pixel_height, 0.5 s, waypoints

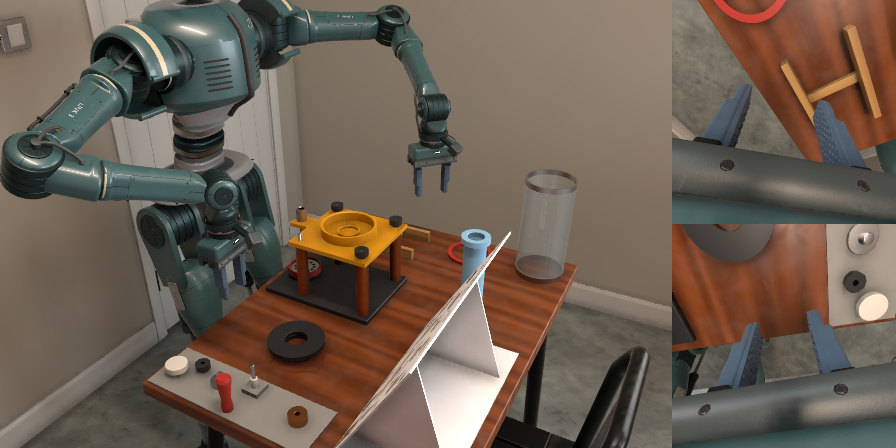R -226 675 1010, 0 100 0, -48 1 -88, 42. L 212 667 1402, 0 100 0, -96 0 -29, 58. Base. Camera 818, -2 47 88, 100 4 0

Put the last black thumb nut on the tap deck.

R199342069499453500500 L430188152 B500500500
